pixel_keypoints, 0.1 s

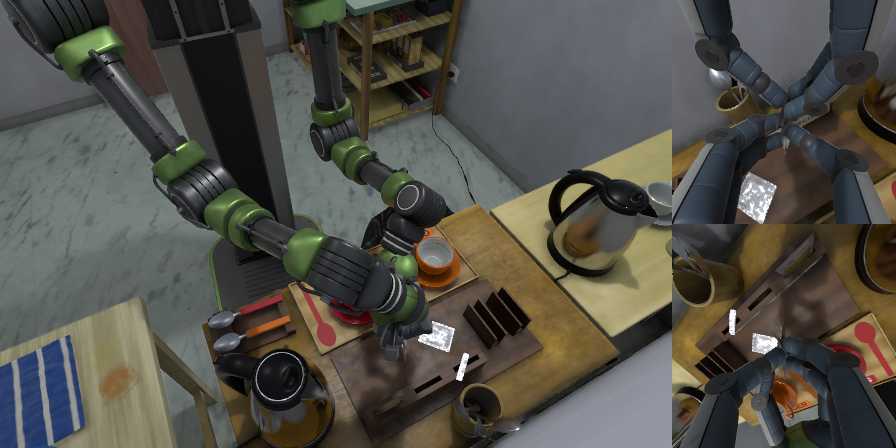R 118 193 706, 19 58 79, -97 1 23, 0, tips 0 -7 144, 12 7 146, -12 7 146. L 127 196 744, 16 98 -12, -94 19 29, 0, tips 0 10 143, 12 -8 145, -12 -5 145. Base. Camera 865, -3 -61 -80

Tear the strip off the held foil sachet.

R559614477t500515491i500487493m500486493 L555560501562657501572655501t500486494i500512495m500513493 B500500500
